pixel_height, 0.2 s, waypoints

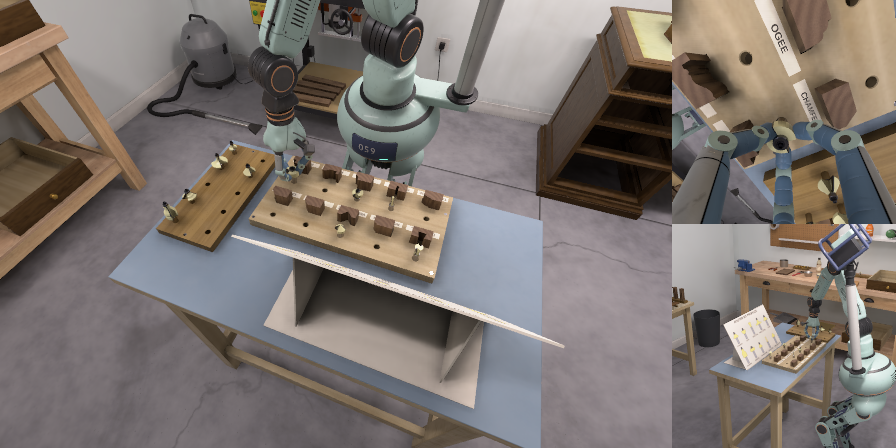R -117 571 608, 2 100 -2, -98 2 -22, 20, tips 0 -17 147, 16 9 146, -16 9 147. Base. Camera 612, -1 79 61, 100 1 0

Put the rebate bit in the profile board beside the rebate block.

R290171037501500501486t500511494i488493493m513490493 B500500500
